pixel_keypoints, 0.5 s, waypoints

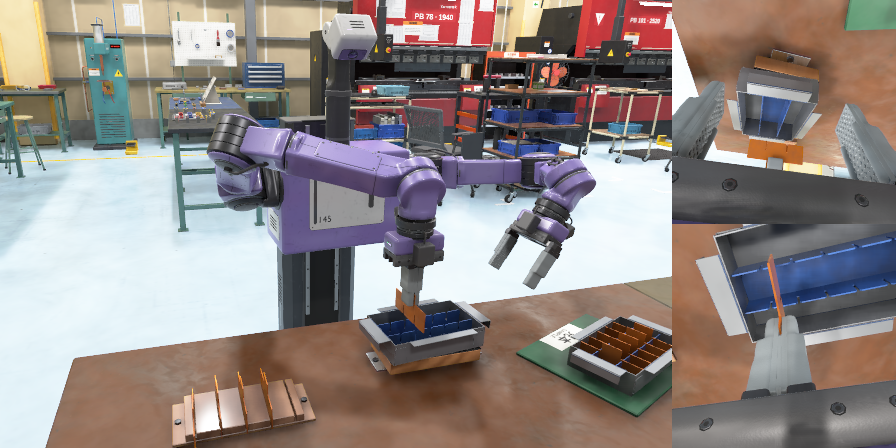R 134 132 931, -2 95 31, 94 -9 33, 1. L 355 95 1032, -52 85 7, 37 29 -88, 94. Base. Camera 560, 2 -95 -32

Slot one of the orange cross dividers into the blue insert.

R621508561613596559619595558 L707493500
